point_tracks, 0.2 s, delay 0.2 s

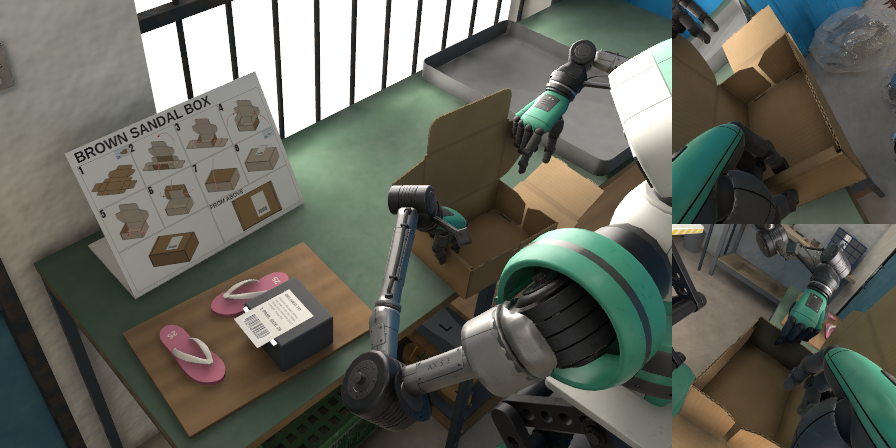R 397 -124 1427, -8 85 52, -75 30 -59, 44, tips 15 6 125, 15 87 125, 6 43 74, -10 40 66, -21 39 59. L 207 64 1366, -3 73 68, -73 45 -52, 0, tips 16 -42 122, 19 -60 124, 6 -45 63, -10 -43 56, -22 -41 51. Base. Camera 1867, 1 -73 -69
0: (547.7, 104.9, 1.364)
1: (543.1, 157.2, 1.446)
2: (524.3, 165.1, 1.408)
3: (0.015, 0.006, 0.125)
4: (0.015, 0.087, 0.125)
5: (0.006, 0.043, 0.074)
6: (-0.010, 0.040, 0.066)
7: (-0.021, 0.039, 0.059)
10: (451.6, 209.5, 1.285)
11: (439.6, 258.9, 1.361)
12: (446.4, 253.9, 1.372)
13: (0.016, -0.042, 0.122)
14: (0.019, -0.060, 0.124)
15: (0.006, -0.045, 0.063)
16: (-0.010, -0.043, 0.056)
17: (-0.022, -0.041, 0.051)
base: (0.000, 0.000, 0.000)

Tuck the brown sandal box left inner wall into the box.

0: (547.8, 105.1, 1.365)
1: (543.1, 157.4, 1.447)
2: (524.3, 165.3, 1.409)
6: (-0.010, 0.041, 0.066)
7: (-0.021, 0.039, 0.060)
10: (449.5, 211.9, 1.287)
11: (437.6, 261.2, 1.363)
12: (444.4, 256.2, 1.373)
13: (0.018, -0.063, 0.113)
14: (0.020, -0.039, 0.115)
16: (-0.010, -0.042, 0.056)
17: (-0.021, -0.041, 0.051)
